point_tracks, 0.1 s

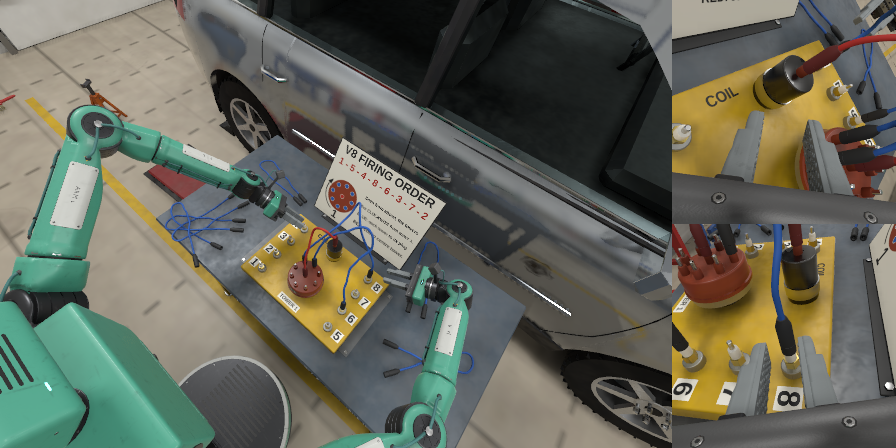R 167 165 953, -85 -18 50, 45 -75 49, 22. L -120 -7 1002, 76 55 34, 6 47 -88, 32. Base. Camera 1023, 6 -53 -85
0: (426.4, 286.2, 0.893)
1: (385.8, 281.1, 0.942)
2: (390.7, 269.9, 0.963)
10: (268.4, 199.9, 0.961)
11: (298.4, 224.6, 0.979)
12: (299.1, 217.4, 1.025)
base: (0.000, 0.000, 0.000)

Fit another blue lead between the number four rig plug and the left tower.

0: (426.4, 286.4, 0.892)
1: (385.8, 281.3, 0.942)
2: (390.6, 270.0, 0.963)
10: (274.1, 189.8, 0.989)
11: (302.0, 215.1, 1.014)
12: (299.7, 210.7, 1.061)
